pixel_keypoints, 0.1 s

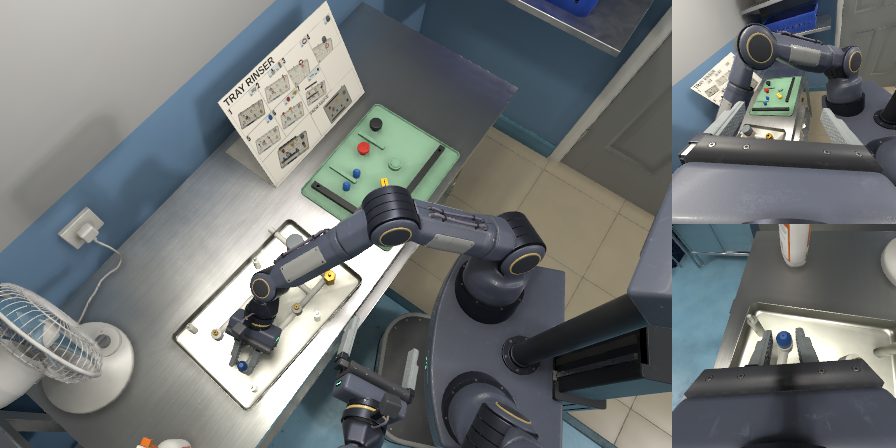R -215 322 1115, -34 88 34, -90 -41 15, 33. L 81 200 831, 27 -69 67, 85 50 18, 110. Camera 1217, 2 -40 -92

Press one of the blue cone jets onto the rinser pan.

R421645500416716500396700500 L530772500577698500514647500
